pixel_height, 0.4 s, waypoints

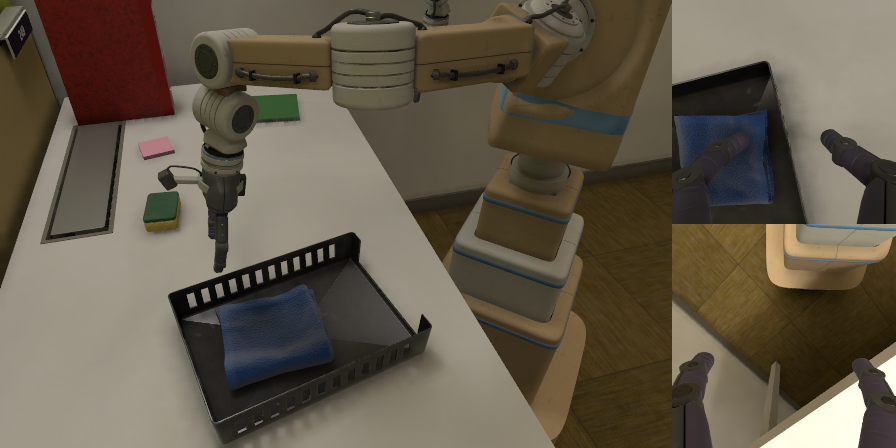R 239 553 1231, 0 100 0, -50 0 -87, 126, tips 0 -74 146, 0 74 147. L -192 545 601, -18 98 -10, -28 4 96, 68, tips 0 43 146, 0 -42 147. Camera 672, 0 64 77, 100 0 0

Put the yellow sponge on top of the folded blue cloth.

R427085119500500500500i500500500 L200226123499506515513t500507500i500493500
